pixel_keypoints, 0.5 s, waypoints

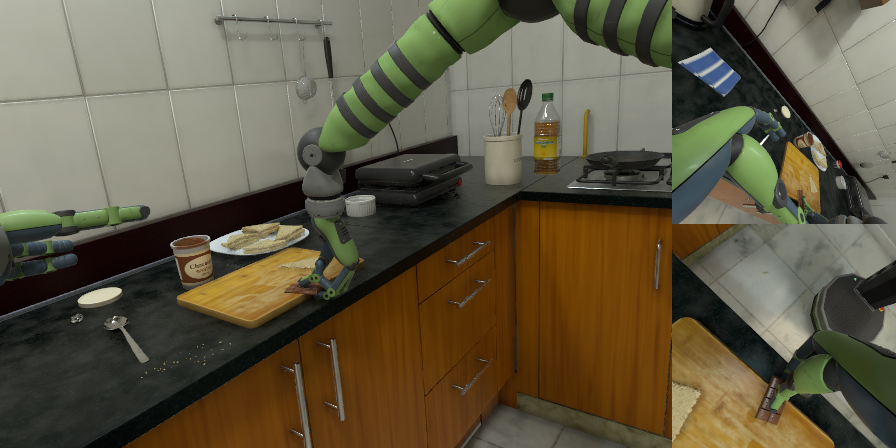R -44 111 880, -48 72 50, 74 64 -20, 8, tips 17 24 147, 15 60 144, 6 34 83. L -256 11 527, 48 -9 87, 82 -32 -48, 118, tips 15 27 141, 23 -110 144, 6 -110 144. Camera 354, -10 -96 -26

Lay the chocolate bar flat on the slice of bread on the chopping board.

R506522502469585501478597502t499500499i500495500m500500499 L143538500303482500228542500
